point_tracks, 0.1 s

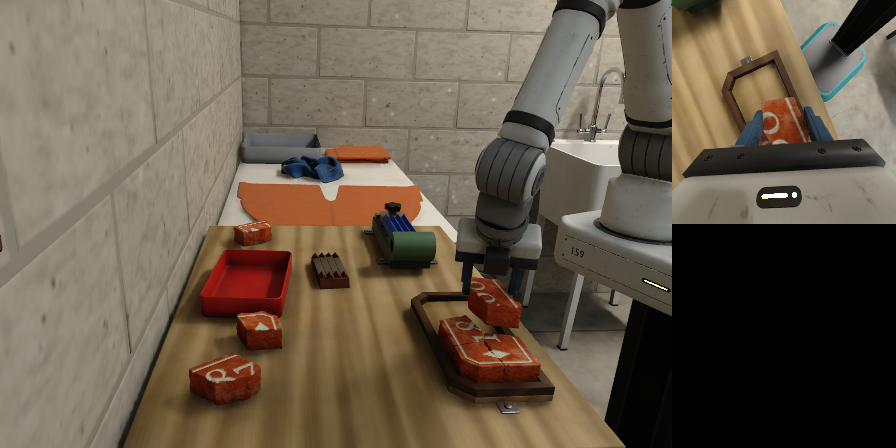R 235 98 817, 8 74 67, 97 10 -22, 56. Base. Camera 436, 3 -95 -32
0: (498.4, 230.0, 0.736)
1: (462.8, 283.9, 0.825)
2: (514.4, 290.1, 0.809)
base: (0.000, 0.000, 0.000)

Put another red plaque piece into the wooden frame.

0: (498.1, 235.2, 0.738)
1: (466.6, 289.0, 0.825)
2: (509.9, 294.2, 0.811)
